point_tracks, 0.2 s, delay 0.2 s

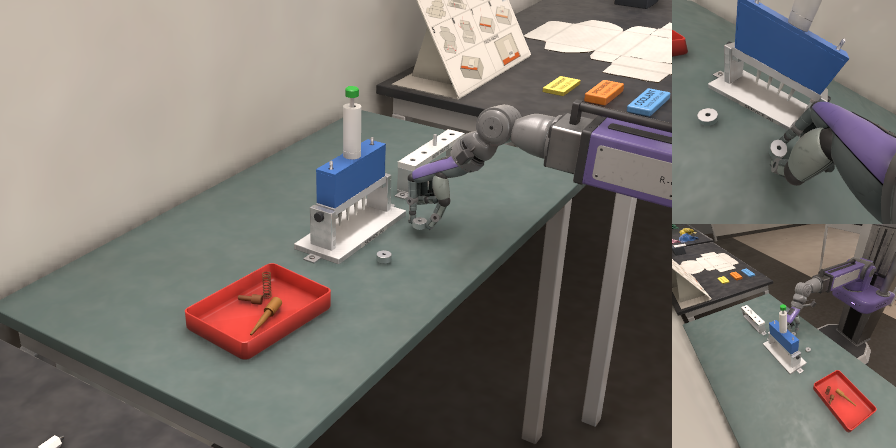R 158 -8 1718, -14 95 26, -82 -26 51, 4, tips 15 30 122, 15 66 123, 7 32 75, -8 28 68, -16 30 59. Base. Camera 824, 0 -89 -47
0: (431.3, 155.4, 1.686)
1: (426.1, 220.2, 1.712)
2: (415.0, 216.8, 1.724)
3: (0.015, 0.030, 0.122)
4: (0.015, 0.066, 0.123)
5: (0.007, 0.032, 0.075)
6: (-0.008, 0.028, 0.068)
7: (-0.016, 0.030, 0.059)
base: (0.000, 0.000, 0.000)

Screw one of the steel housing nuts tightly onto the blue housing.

0: (424.7, 109.2, 1.656)
1: (418.5, 175.6, 1.683)
2: (409.1, 173.0, 1.693)
3: (0.017, 0.047, 0.115)
4: (0.018, 0.050, 0.119)
5: (0.007, 0.032, 0.071)
6: (-0.008, 0.028, 0.064)
7: (-0.017, 0.031, 0.057)
